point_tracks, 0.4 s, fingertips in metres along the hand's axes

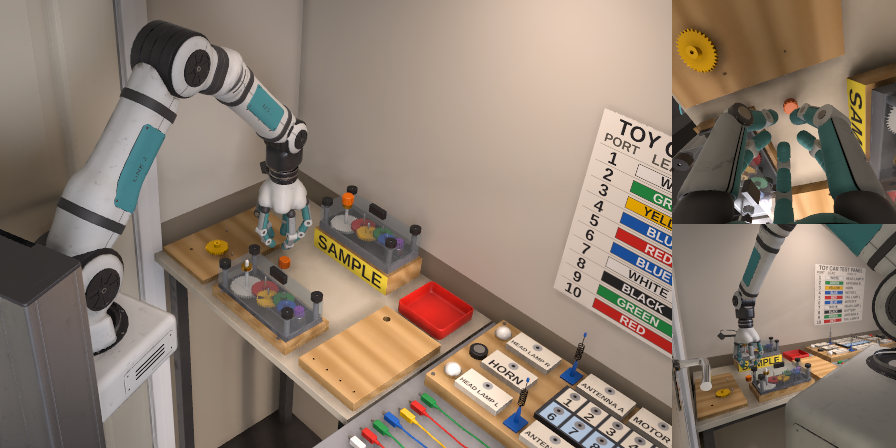R -117 27 1761, -7 81 58, 87 33 -36, 34, tips 0 -25 147, 24 -8 147, 15 20 147, -15 20 147, -24 -8 147. Base. Camera 1928, 7 -82 -58
0: (282.0, 188.4, 1.691)
1: (269.4, 231.2, 1.770)
2: (291.0, 239.7, 1.751)
3 thumb: (0.000, -0.025, 0.147)
4 index: (0.024, -0.008, 0.147)
5 middle: (0.015, 0.020, 0.147)
6 ring: (-0.015, 0.020, 0.147)
7 little: (-0.024, -0.008, 0.147)
base: (0.000, 0.000, 0.000)

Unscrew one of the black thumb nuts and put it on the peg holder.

0: (268.2, 181.5, 1.652)
1: (264.9, 222.4, 1.742)
2: (269.5, 237.5, 1.700)
3 thumb: (0.000, -0.026, 0.146)
5 middle: (0.015, 0.021, 0.146)
7 little: (-0.024, -0.008, 0.146)
